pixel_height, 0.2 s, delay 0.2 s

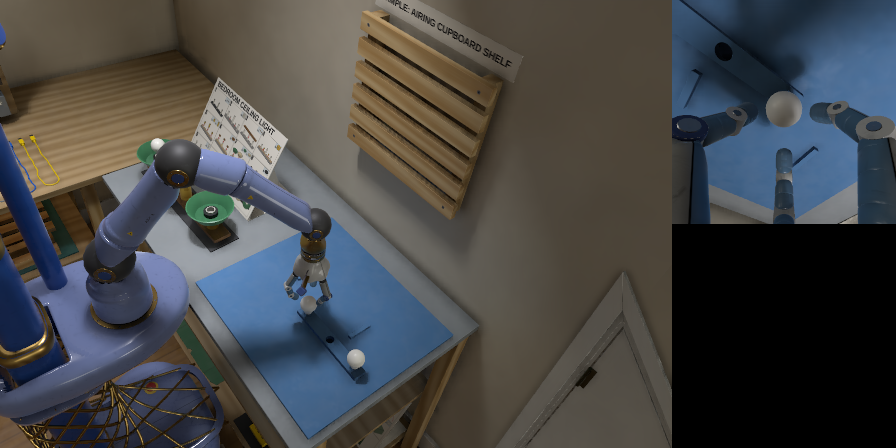R 24 1088 844, 0 100 0, -72 0 70, 56, tips 0 -36 146, 31 18 146, -31 18 147. Base. Camera 1200, 6 70 71, 100 -8 0

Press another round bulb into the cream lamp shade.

R308300079500500500501t500501500i500500500m500500500
